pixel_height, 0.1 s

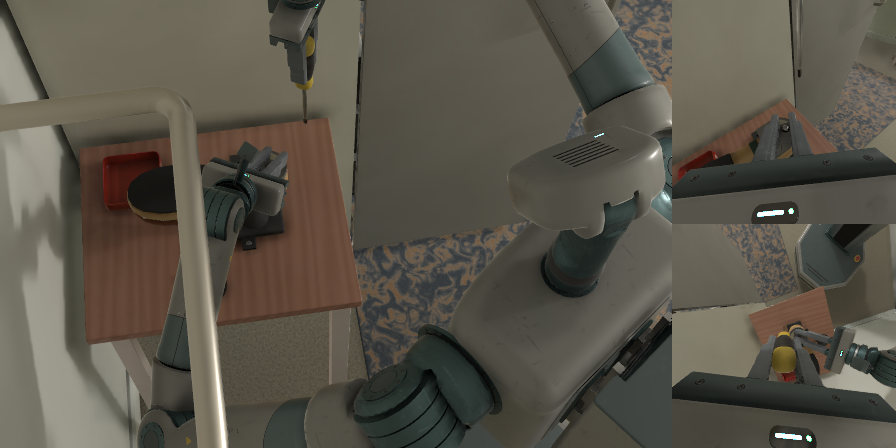R -41 1168 895, 0 100 1, -34 1 -94, 31. L -95 1372 856, 28 60 75, 94 0 -34, 18. Base. Camera 1586, 1 88 47, 100 -1 0

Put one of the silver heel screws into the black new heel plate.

R303065418500500500469 L273158211 B500500500
